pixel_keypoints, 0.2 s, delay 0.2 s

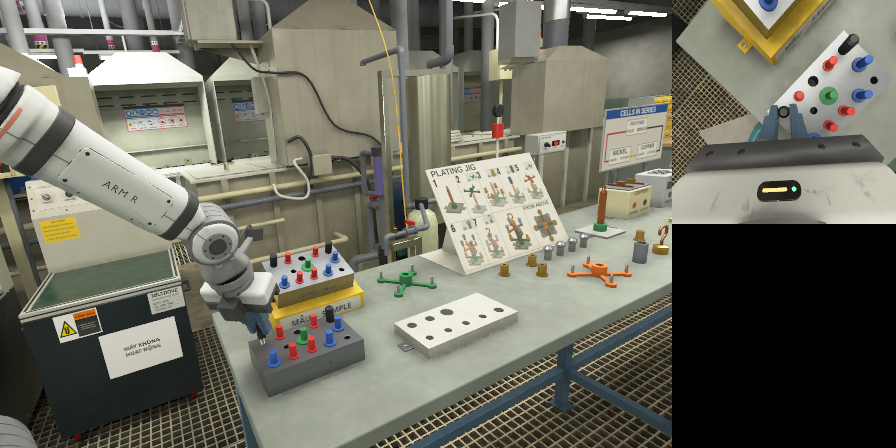R -136 180 663, 18 75 64, 96 0 -27, 15. Base. Camera 415, -9 -96 -26

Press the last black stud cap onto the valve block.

R402601512420664508430665514 B500500500
